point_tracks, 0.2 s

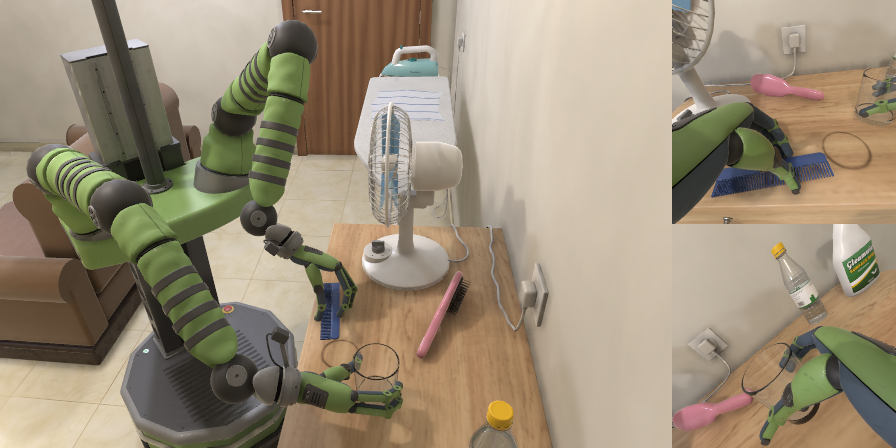R 70 269 903, 70 -4 71, 66 39 -64, 84, tips 15 -9 144, 23 89 144, 6 90 144. L -16 188 1080, 17 97 17, -98 18 -3, 33, tips 15 -17 147, 23 -63 144, 6 -67 144. Camera 1676, -6 -83 -56
0: (326.2, 391.7, 0.818)
1: (354.2, 357.2, 0.936)
2: (395.6, 390.7, 0.870)
3: (0.015, -0.009, 0.144)
4: (0.023, 0.089, 0.144)
5: (0.006, 0.090, 0.144)
10: (317.6, 257.1, 1.060)
11: (315.5, 313.1, 1.080)
12: (339.8, 308.5, 1.081)
13: (0.015, -0.017, 0.147)
14: (0.023, -0.063, 0.144)
15: (0.006, -0.067, 0.144)

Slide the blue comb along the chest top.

0: (326.4, 391.9, 0.818)
1: (357.0, 359.5, 0.932)
2: (392.5, 388.2, 0.875)
3: (0.016, 0.000, 0.146)
4: (0.022, 0.077, 0.143)
5: (0.006, 0.086, 0.144)
10: (309.7, 259.4, 1.061)
11: (313.1, 315.2, 1.080)
12: (334.9, 307.6, 1.091)
13: (0.016, -0.019, 0.147)
15: (0.006, -0.064, 0.144)
